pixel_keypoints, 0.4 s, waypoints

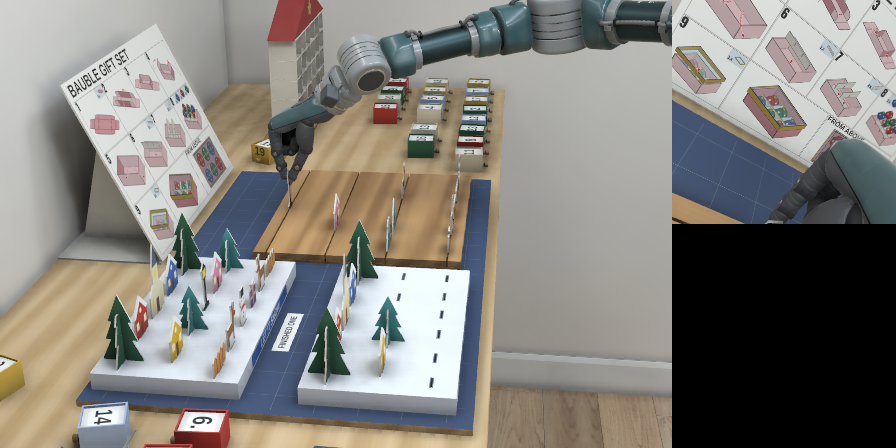R -77 -85 1657, -9 90 42, -94 -21 26, 0, tips 15 41 124, 17 53 126, 7 44 67, -10 40 60, -21 40 54. Base. Camera 654, -2 -92 -39

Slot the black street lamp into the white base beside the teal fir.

R456306497t501510497i501489496m500500497r500501497l500501498
